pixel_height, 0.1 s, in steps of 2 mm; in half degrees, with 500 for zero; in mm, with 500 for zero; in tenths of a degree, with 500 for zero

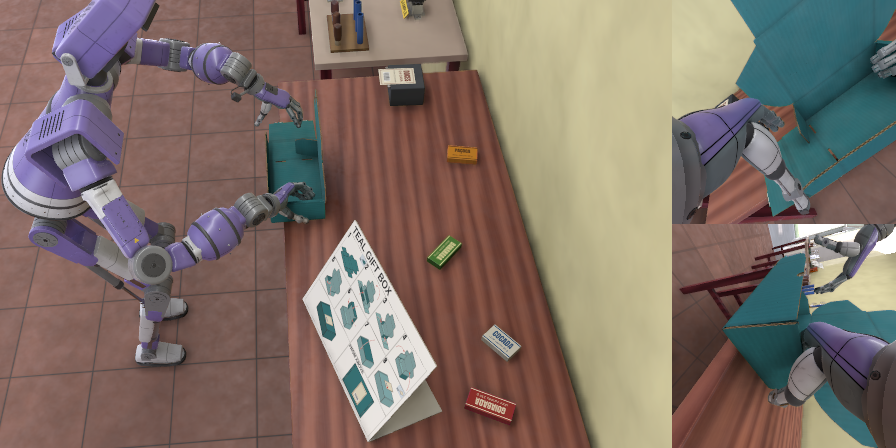R -117 1576 1289, 71 70 4, 2 -8 100, 57, tips 15 12 125, 21 85 126, 4 84 126, -12 85 122. L -196 1511 1571, 3 100 -4, -100 3 1, 96, tips 15 22 119, 21 -102 125, 5 -103 127, -13 -107 121. Base. Camera 2399, -1 79 62, 100 2 0

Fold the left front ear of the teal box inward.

R304208413500500500511t500493500i500504500m500504500r500503499 L279123444500500500500t500500500i500500500m499500500r500500500
